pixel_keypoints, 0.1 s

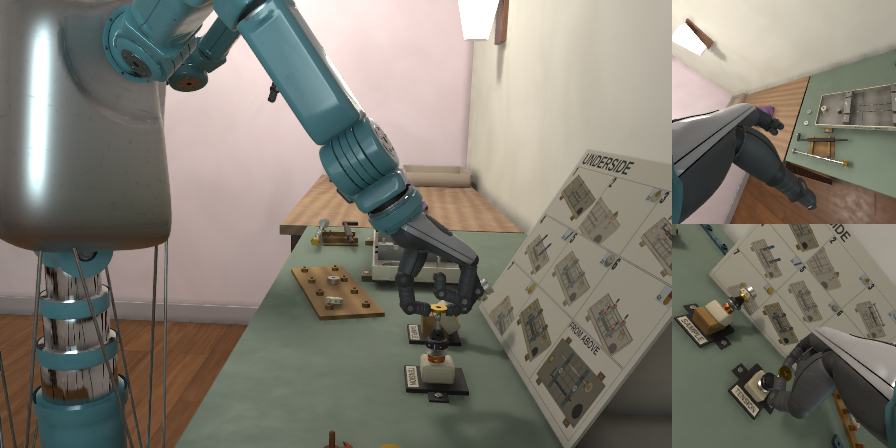R 123 115 726, -2 98 19, 99 0 11, 7, tips 18 31 106, 18 62 108, 7 44 65. L -94 -279 1331, -2 98 19, -72 12 -69, 96, tips 15 12 123, 21 -106 124, 4 -106 125. Base. Camera 332, 2 -98 -19

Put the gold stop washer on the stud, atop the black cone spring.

R606501501592647502609646501t500501499i501496499m500500500 L457226500 B500500500
